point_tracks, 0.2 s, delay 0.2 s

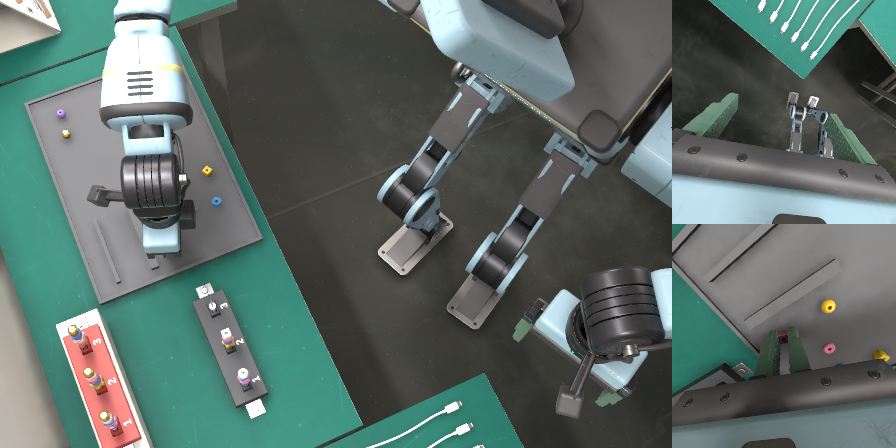R -249 26 1369, -5 39 92, -8 -92 39, 12. L 270 165 1077, -4 39 92, -77 -60 22, 110. Base. Camera 2099, 4 -39 -92
0: (159.3, 207.8, 1.259)
1: (169.9, 250.2, 1.363)
2: (169.6, 230.7, 1.375)
10: (593.4, 334.3, 0.966)
11: (518.2, 327.8, 1.091)
12: (608.3, 397.9, 1.062)
base: (0.000, 0.000, 0.000)

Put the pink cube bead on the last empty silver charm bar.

0: (159.7, 204.5, 1.217)
1: (171.1, 247.5, 1.322)
2: (169.8, 229.1, 1.333)
10: (593.4, 334.3, 0.966)
11: (518.2, 327.9, 1.091)
12: (608.3, 398.0, 1.062)
